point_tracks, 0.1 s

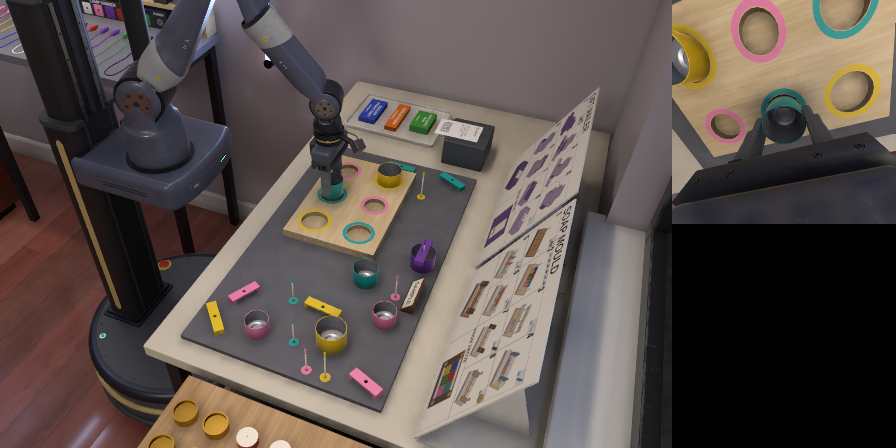R -9 -100 1458, 5 75 66, -38 62 -68, 53. Base. Camera 971, 0 -74 -67
0: (328.4, 139.1, 1.379)
1: (337.0, 172.7, 1.483)
2: (325.2, 190.1, 1.433)
base: (0.000, 0.000, 0.000)

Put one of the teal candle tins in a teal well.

0: (328.4, 140.7, 1.383)
1: (336.6, 174.6, 1.485)
2: (325.4, 191.1, 1.438)
